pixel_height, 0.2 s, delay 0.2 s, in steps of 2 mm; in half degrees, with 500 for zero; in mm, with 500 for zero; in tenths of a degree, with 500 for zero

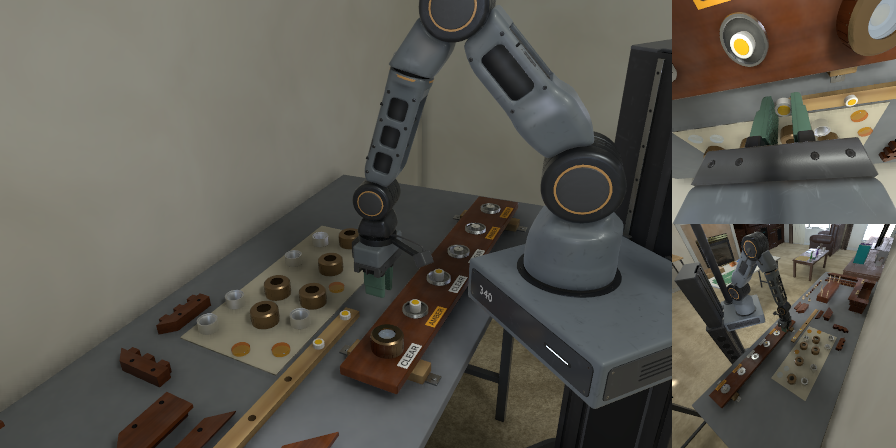R 46 575 874, -1 100 -1, -52 -1 -86, 19. Base. Camera 1474, -3 45 89, 100 6 0

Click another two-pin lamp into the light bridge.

R415259449501499499489 B500500500
